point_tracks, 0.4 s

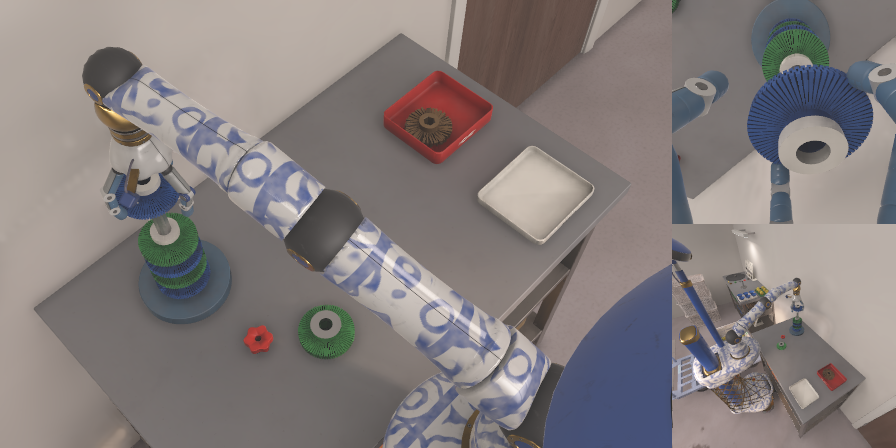R -270 -47 1141, 2 53 85, -86 -43 29, 101, tips 0 -53 147, 54 27 147, -55 27 147. Base. Camera 1232, -3 -54 -84
0: (138.2, 142.8, 1.040)
1: (188.7, 209.0, 1.124)
2: (126.0, 175.6, 1.158)
3: (0.000, -0.053, 0.147)
4: (0.054, 0.027, 0.147)
5: (-0.055, 0.027, 0.147)
base: (0.000, 0.000, 0.000)

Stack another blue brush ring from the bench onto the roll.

0: (140.8, 153.0, 1.061)
1: (187.8, 215.6, 1.146)
2: (133.9, 187.4, 1.178)
4: (0.042, 0.025, 0.147)
5: (-0.043, 0.025, 0.148)
